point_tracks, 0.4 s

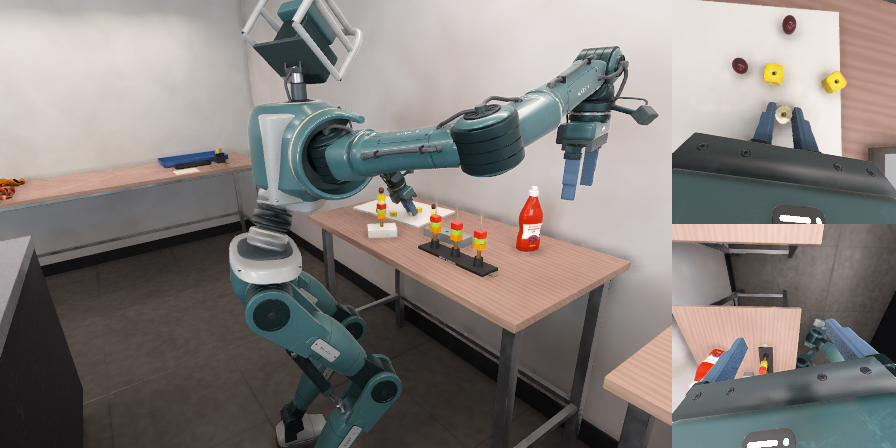R 456 -72 743, 5 94 34, -69 28 -66, 110. L 292 -50 1520, 49 71 50, 45 28 -85, 23. Base. Camera 518, -6 -94 -34
0: (587.7, 119.3, 0.702)
1: (586.5, 177.7, 0.786)
2: (566.6, 192.8, 0.700)
10: (397.8, 186.4, 1.461)
11: (414.2, 211.5, 1.502)
12: (407.4, 208.7, 1.538)
base: (0.000, 0.000, 0.000)

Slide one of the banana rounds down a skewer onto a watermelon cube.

10: (397.8, 184.8, 1.459)
11: (414.1, 209.9, 1.500)
12: (407.5, 207.3, 1.536)
